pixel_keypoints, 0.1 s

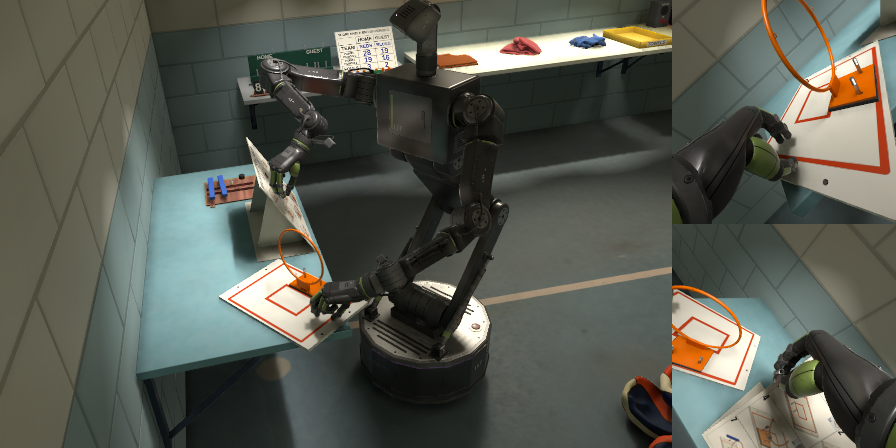R -155 -95 1706, -10 90 43, -76 21 -61, 4, tips 16 36 124, 23 56 125, 7 55 125, -10 43 56, -22 42 51. L -26 241 1535, -36 79 50, 93 35 10, 30, tips 16 -25 124, 24 -69 125, 6 -70 125, -10 -40 66, -22 -39 59. Base. Camera 1724, -6 -86 -51

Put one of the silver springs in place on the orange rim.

R458417491459472491454473495t501511496i499495498m500493497r500500500l500500500 L506587504501640504480629504t501513501i500500500m500500500r500500500l500500500
